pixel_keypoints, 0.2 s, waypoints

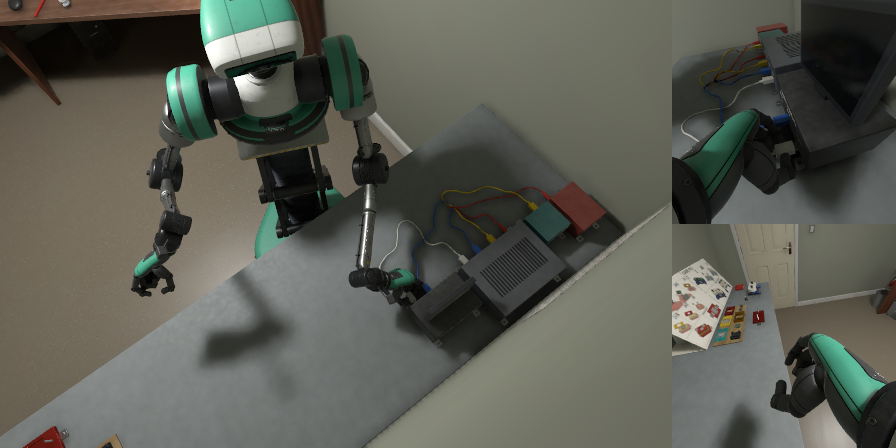R -478 192 1275, 15 88 46, -99 17 0, 14, tips 18 27 106, 17 68 108, 6 43 74, -10 40 66, -21 39 60. L 231 228 1459, 35 68 64, -78 59 -21, 6, tips 17 -32 107, 18 -60 108, 7 -45 63, -10 -43 56, -22 -42 51. Base. Camera 1465, -6 -38 -92

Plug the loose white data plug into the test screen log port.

R308549500331603500315606500t500500500i500500500m499500500r500501499l500500499 L564574497572613498575608496t501493497i502512494m500500500r500501499l501501500 B500500500
